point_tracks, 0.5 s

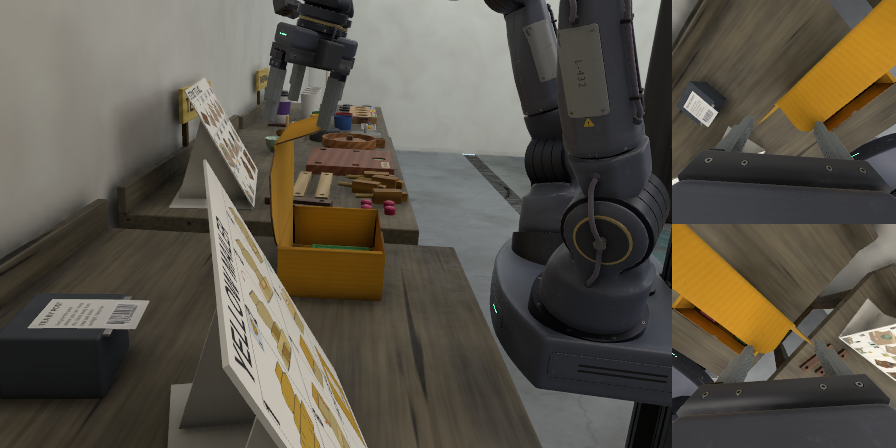R -43 -222 1115, -25 92 29, -70 -38 60, 88. L -55 -156 893, -25 92 29, 75 0 66, 88. Base. Camera 394, 5 -96 -29
0: (327.3, 32.9, 1.080)
1: (331.7, 108.1, 1.082)
2: (291.4, 92.6, 1.147)
10: (317.3, 31.3, 0.858)
11: (325.5, 119.3, 0.928)
12: (266.5, 110.9, 0.857)
base: (0.000, 0.000, 0.000)

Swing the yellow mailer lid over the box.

0: (310.5, 59.0, 1.089)
1: (331.1, 131.2, 1.099)
2: (282.6, 122.6, 1.151)
10: (297.6, 63.1, 0.877)
11: (325.4, 146.5, 0.935)
12: (258.3, 147.0, 0.887)
